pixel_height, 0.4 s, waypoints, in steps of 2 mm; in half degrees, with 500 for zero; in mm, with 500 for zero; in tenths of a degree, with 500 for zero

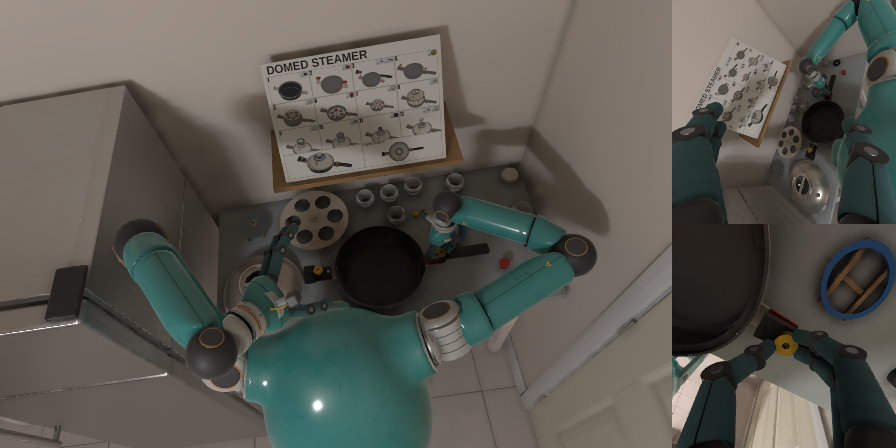R 151 1232 642, 0 100 -2, 74 1 68, 18, tips 0 -18 145, 12 17 146, -12 18 147. L -144 744 369, 48 45 75, 37 68 -64, 126, tips 0 75 145, 12 -74 147, -12 -74 147. Base. Camera 2178, -10 85 52, 99 12 0

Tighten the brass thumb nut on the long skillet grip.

R440250473501604498486t500515494i500490496m500487495 L306268717500500500500 B500500500
